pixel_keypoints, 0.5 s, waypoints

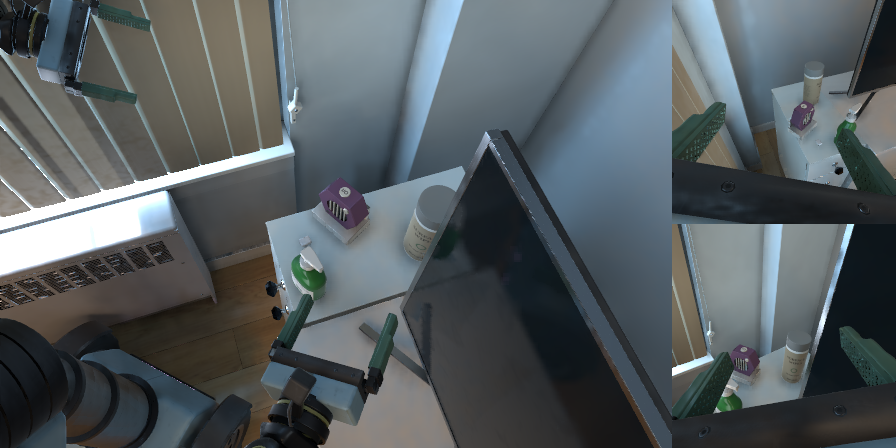R 13 114 669, 38 -74 56, 90 15 -41, 106. L -302 -247 807, 93 17 34, -10 97 -20, 110. Camera 1029, 4 -43 -90

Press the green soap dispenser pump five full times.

R472675593502580580529589630
